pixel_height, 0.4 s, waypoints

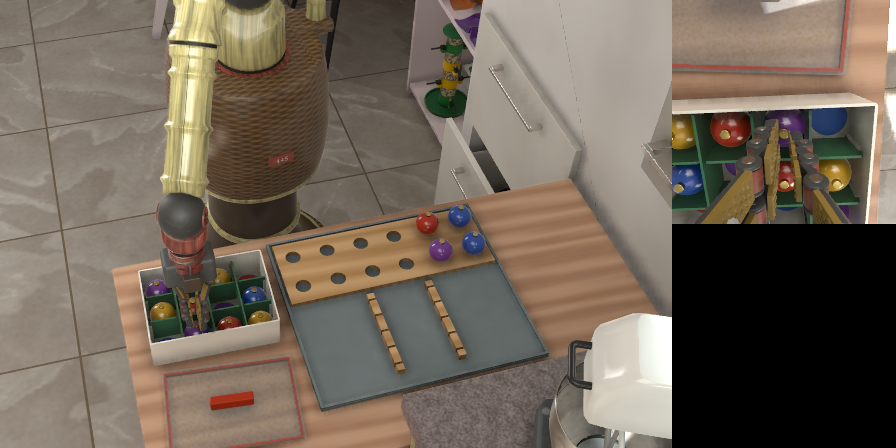R -223 1475 1138, 0 100 0, -97 0 -25, 9. Base. Camera 1557, 2 73 68, 100 -3 0

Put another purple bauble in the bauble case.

R195318074500500500515 B500500500
